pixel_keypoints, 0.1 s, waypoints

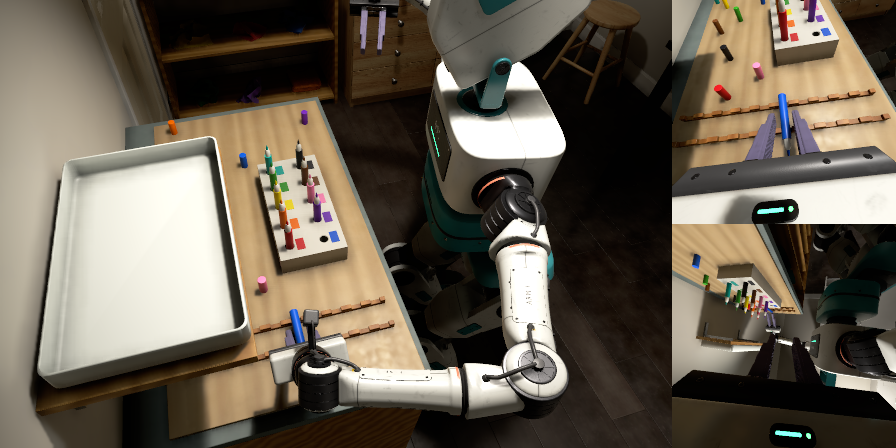R 91 -452 1230, -8 95 -30, 100 7 -5, 31. L -72 220 951, -18 -6 98, 96 -20 17, 31. Base. Camera 929, 0 -64 -77

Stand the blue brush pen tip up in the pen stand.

R537180500524236500544238500 L470694529475661525450669525
